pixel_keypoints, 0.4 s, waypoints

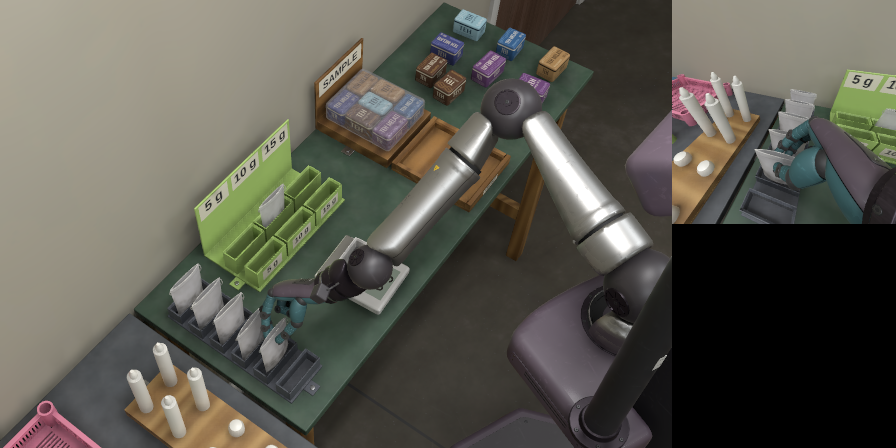R -111 199 1574, -33 86 39, -81 -47 34, 7, tips 15 36 124, 24 57 126, 6 58 125, -10 40 62, -21 40 55. Base. Camera 1497, 0 -59 -81

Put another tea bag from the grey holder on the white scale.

R476524483458613485450604483t501507498i499496499m500497499r500500497l500500498 B500500500
